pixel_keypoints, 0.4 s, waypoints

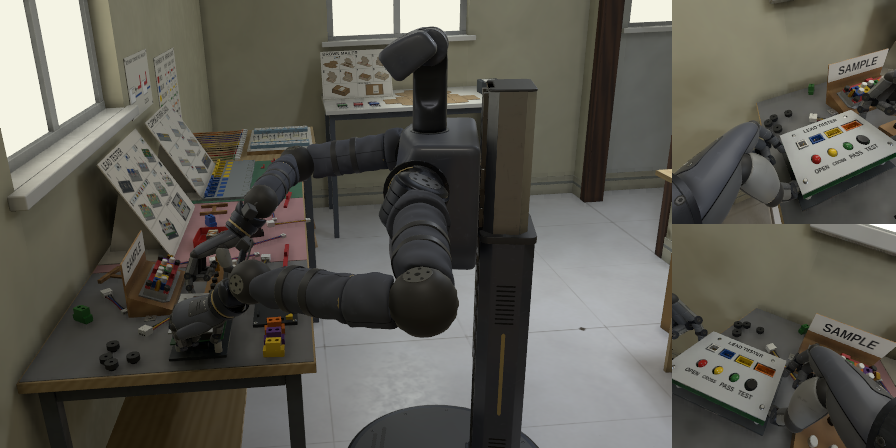R -270 143 1368, -3 100 -3, -100 -3 -9, 30, tips 15 16 124, 15 77 125, 6 43 74, -10 40 66, -22 39 60. L -257 209 1206, -8 67 74, 100 4 7, 29, tips 14 -17 125, 15 -77 125, 7 -43 74, -10 -40 66, -21 -39 59. Base. Camera 659, -4 -94 -35

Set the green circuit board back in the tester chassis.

R374516500383601500362600501t500501500i500500500m500499499r500500500l500500500 L356611501376668501346667501t503501499i500500500m500500500r500500500l500500500 B500500500
